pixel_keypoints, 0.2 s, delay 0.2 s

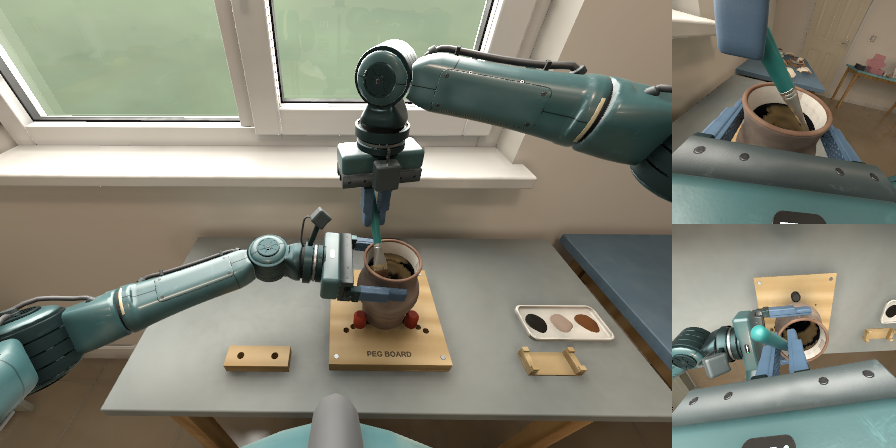R 61 -12 458, 1 77 64, 99 -11 12, 11. L 97 77 480, 99 10 7, -1 64 -77, 93. Base. Head 0 40. Camera 517, 0 -77 -64

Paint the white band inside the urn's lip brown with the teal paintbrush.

R569376526552476537563482509 L486557500561604510552534493 B500500500 E499500
